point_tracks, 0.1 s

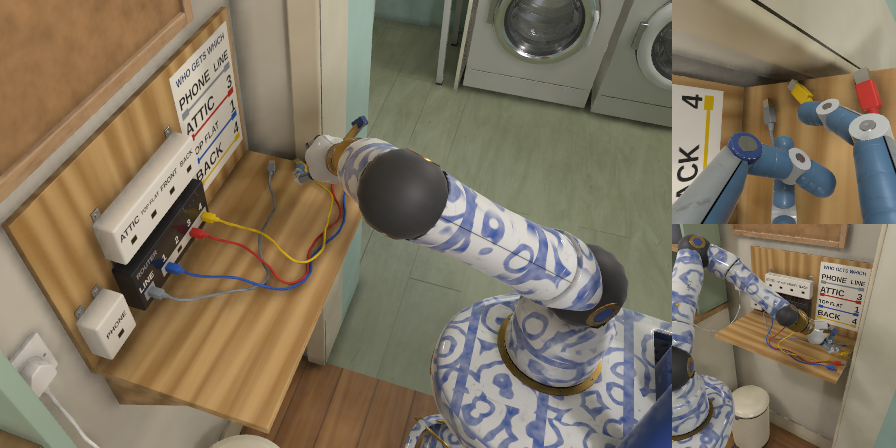R -56 -130 1164, -42 -11 90, 30 92 25, 31, tips 0 28 103, 18 10 146, -18 10 146. Base. Camera 827, 0 -68 -73
0: (331.8, 158.6, 1.056)
1: (303.1, 145.9, 1.158)
2: (311.0, 169.9, 1.171)
3: (0.000, 0.028, 0.103)
4: (0.018, 0.010, 0.146)
5: (-0.018, 0.010, 0.146)
base: (0.000, 0.000, 0.000)

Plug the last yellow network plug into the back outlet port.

0: (332.5, 161.9, 1.076)
1: (304.9, 148.0, 1.178)
2: (312.3, 171.5, 1.191)
